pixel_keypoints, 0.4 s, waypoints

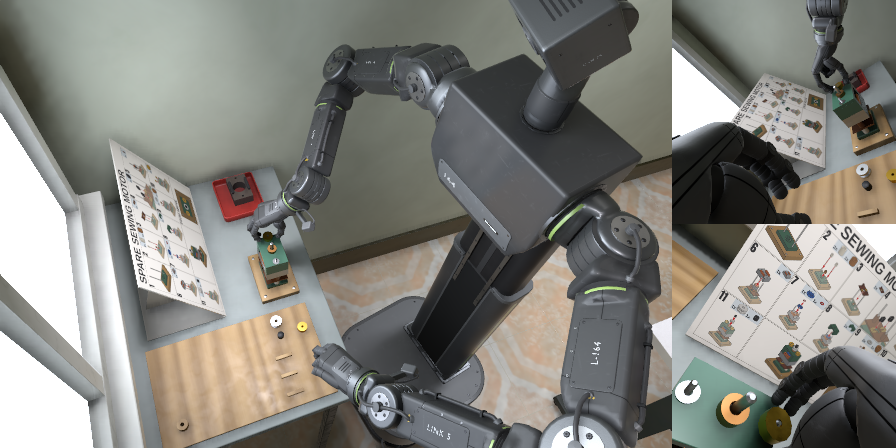R -165 28 1252, -8 55 83, -99 4 -12, 34, tips 12 16 105, 20 62 105, 5 63 105, -8 34 54, -18 33 48. L -12 269 980, -28 35 89, 66 74 -8, 19, tips 13 -23 105, 20 -55 106, 6 -55 105, -8 -34 55, -18 -33 50. Base. Camera 1220, 8 -55 -83

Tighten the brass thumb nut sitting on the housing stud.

R430473501439506507427525494t500500500i500500500m500500500r500500501l500500501 L512696500500721500485694501t500501500i500500500m500500500l500500500 B500500500
